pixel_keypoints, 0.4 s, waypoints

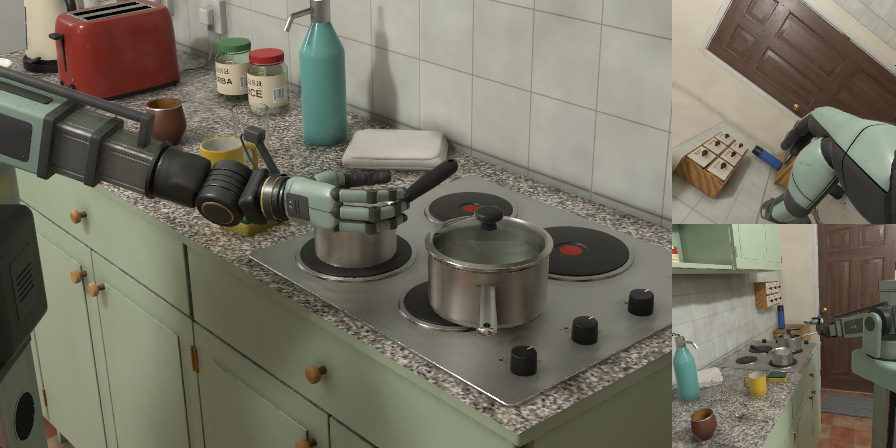R 70 -47 1464, 98 -14 17, 21 34 -92, 68, tips 15 5 124, 21 88 126, 4 88 125, -12 89 122. Camera 1672, -4 -91 -41

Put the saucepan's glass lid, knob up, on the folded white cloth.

R506434492567423514596469527t500500501i500499500m500500500r500500500
